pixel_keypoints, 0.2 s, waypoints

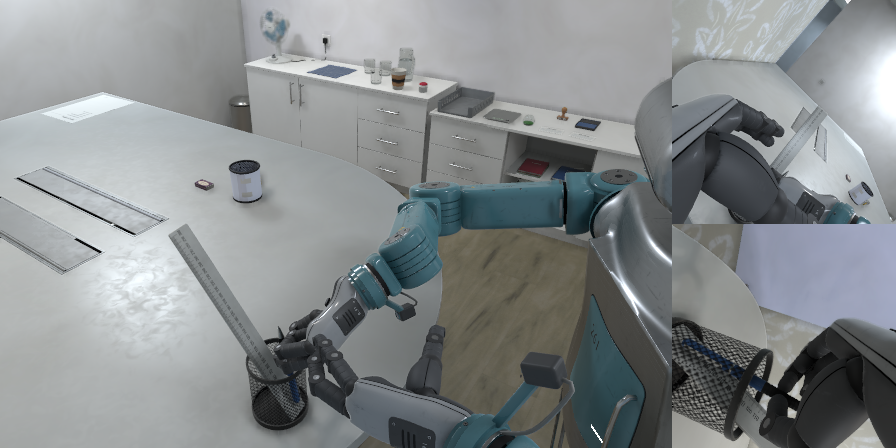R -80 171 728, -82 32 47, -28 50 -82, 1, tips 19 34 107, 19 55 109, 7 44 67. L 43 118 528, -4 -40 91, 99 -12 -1, 96, tips 15 12 123, 21 -106 124, 4 -106 125. Camera 642, -1 -86 -51

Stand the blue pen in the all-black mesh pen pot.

R513652499446671506437694493t499491501i499512500m500500502 L558810500
